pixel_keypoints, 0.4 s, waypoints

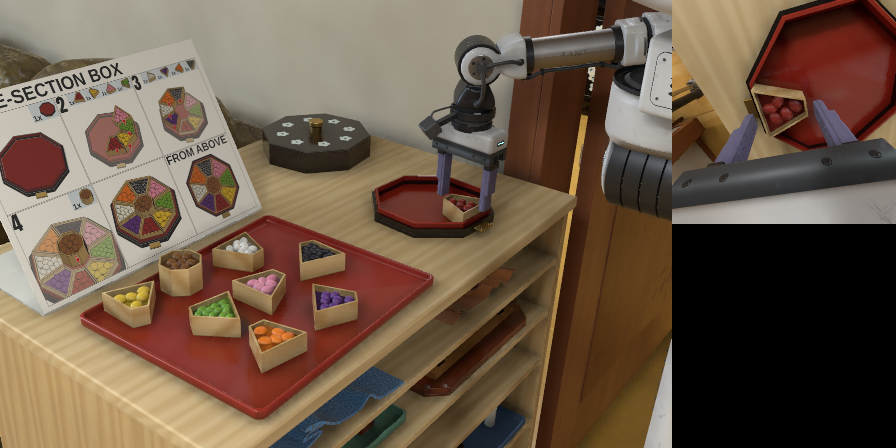R 208 -47 1368, -3 89 46, -72 -33 61, 72. Base. Camera 630, 1 -89 -46

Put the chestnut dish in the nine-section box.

R592333456609456456565428459 B500500500
